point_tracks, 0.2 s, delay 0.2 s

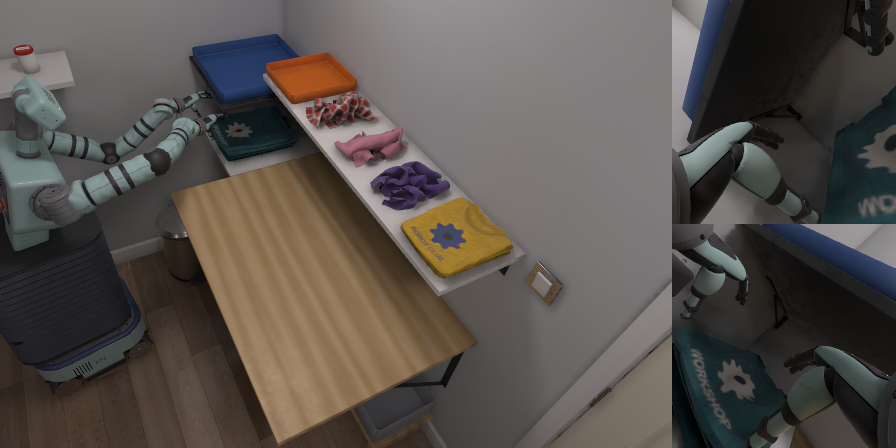R -489 -398 1968, 26 26 93, 52 -85 10, 81, tips 12 -11 103, 18 89 104, 3 90 105. L -572 -515 2069, 40 15 90, -53 84 9, 81, tips 12 11 103, 18 -89 104, 3 -89 105. Base. Camera 1330, 7 -69 -72
0: (202.6, 113.6, 1.857)
1: (211.0, 137.4, 1.964)
2: (224.2, 117.4, 1.973)
3: (0.012, -0.011, 0.103)
4: (0.018, 0.089, 0.104)
5: (0.003, 0.090, 0.105)
10: (185.3, 94.3, 1.961)
11: (198.4, 115.2, 2.073)
12: (210.0, 95.2, 2.064)
13: (0.012, 0.011, 0.103)
14: (0.018, -0.089, 0.104)
15: (0.003, -0.089, 0.105)
base: (0.000, 0.000, 0.000)

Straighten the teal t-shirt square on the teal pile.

0: (200.6, 112.7, 1.849)
1: (209.3, 136.6, 1.956)
2: (222.5, 116.4, 1.965)
10: (183.2, 93.5, 1.952)
11: (196.8, 114.3, 2.065)
12: (208.2, 94.2, 2.055)
14: (0.018, -0.088, 0.105)
15: (0.003, -0.090, 0.105)
base: (-0.085, 0.000, 0.000)
